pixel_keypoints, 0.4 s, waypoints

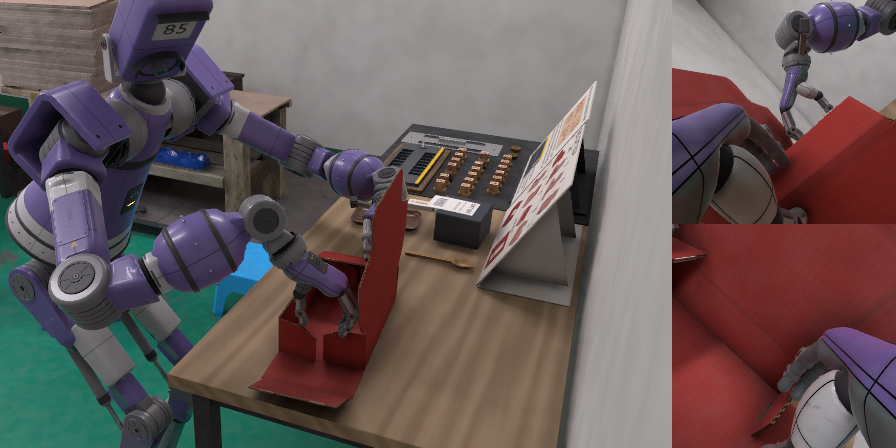R -22 167 1223, -5 90 43, 99 8 -6, 52, tips 14 14 124, 21 81 125, 4 80 124, -12 83 122. L 75 71 1426, -5 96 -29, 20 30 93, 44, tips 16 -24 124, 20 -82 126, 4 -83 125, -12 -87 122. Base. Camera 764, 4 -90 -43

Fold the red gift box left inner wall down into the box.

R489555502464642502508648502t501499500i500500500m500501501r500500500 L536471490538562501531552491t499515501i501501500m500504501r500508500 B500500500
